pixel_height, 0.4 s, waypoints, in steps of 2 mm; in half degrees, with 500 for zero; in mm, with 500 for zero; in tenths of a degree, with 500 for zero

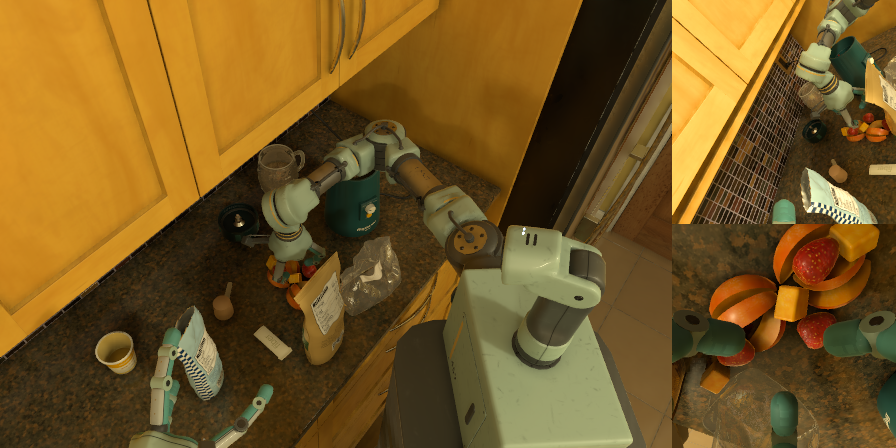R -87 1090 748, 2 99 10, 45 -10 89, 50, tips 0 -33 134, 29 17 134, -29 17 134. L -162 690 302, 21 7 98, 96 20 -22, 142, tips 0 82 147, 71 -41 147, -71 -41 147. Base. Camera 2105, 1 78 62, 100 -1 0

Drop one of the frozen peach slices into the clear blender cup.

R290286490506448475501t500500499i500500500m500500500 L202375708500500500500 B500500500
